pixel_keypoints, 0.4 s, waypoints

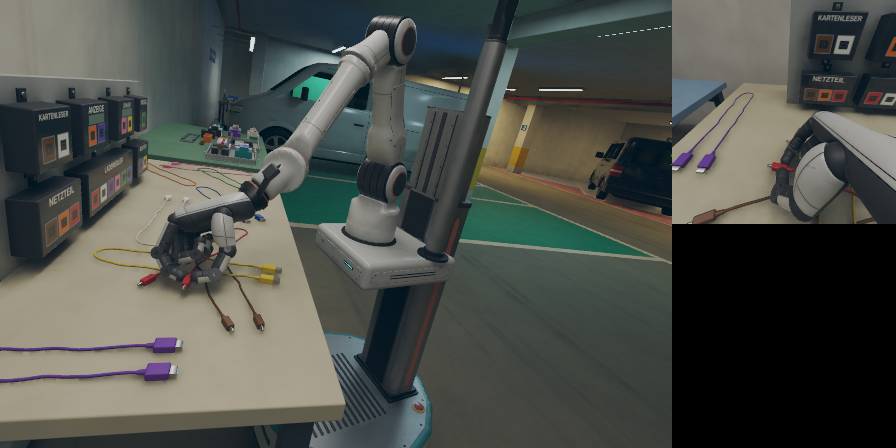R -266 106 627, -14 96 -24, -98 -17 -9, 0, tips 26 50 154, 26 78 157, 10 64 89, -14 61 80, -31 60 72. Base. Camera 1210, 18 -93 -31

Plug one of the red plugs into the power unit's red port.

R357466514351560496339560500t500509496i502489494m500501499r500501499l500500500 B500500500
